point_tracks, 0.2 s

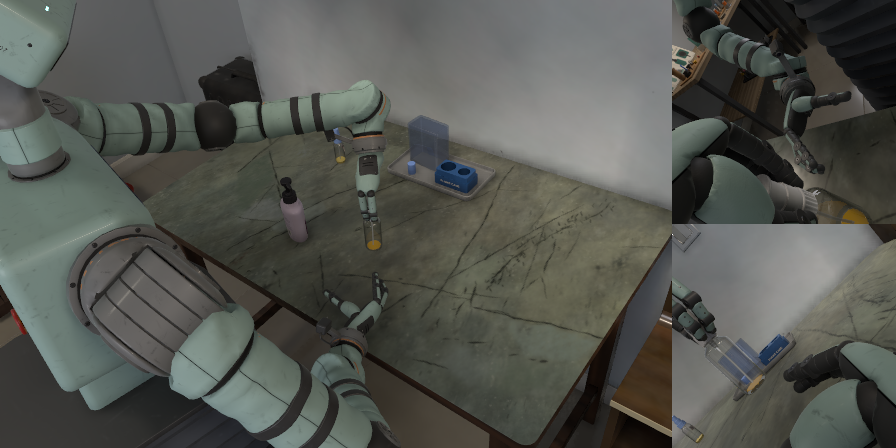R 30 117 1130, -35 -58 73, 93 -27 23, 81, tips 13 -10 103, 18 89 104, 3 90 105. L 65 -23 1146, 14 76 64, 3 -65 76, 14, tips 13 -23 105, 18 -50 105, 4 -50 105. Base. Camera 887, -14 -76 -64
0: (376.6, 330.1, 1.041)
1: (326.1, 292.8, 1.118)
2: (375.5, 277.0, 1.141)
3: (0.013, -0.010, 0.103)
4: (0.018, 0.089, 0.104)
5: (0.003, 0.090, 0.105)
10: (361.7, 159.6, 1.069)
11: (368.6, 205.6, 1.159)
12: (368.9, 216.9, 1.132)
13: (0.013, -0.023, 0.105)
14: (0.018, -0.050, 0.105)
15: (0.004, -0.050, 0.105)
base: (0.000, 0.000, 0.000)

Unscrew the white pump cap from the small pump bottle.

0: (376.6, 330.2, 1.041)
1: (326.1, 292.9, 1.118)
2: (375.5, 277.0, 1.141)
10: (352.2, 168.4, 1.060)
11: (361.5, 216.5, 1.144)
12: (358.5, 223.3, 1.129)
13: (0.013, -0.042, 0.099)
14: (0.017, -0.041, 0.101)
15: (0.004, -0.043, 0.102)
